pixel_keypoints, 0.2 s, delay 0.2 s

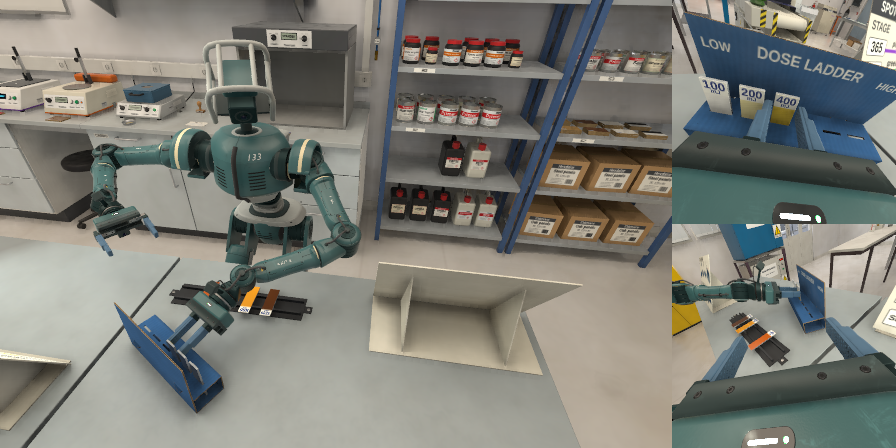R -571 50 937, 69 58 -43, -70 39 -59, 110. L -362 278 764, -59 66 -47, -79 -36 49, 33. Base. Camera 751, 2 -82 -57

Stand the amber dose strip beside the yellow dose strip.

R280489500 L393588512351640529368659527 B500500500
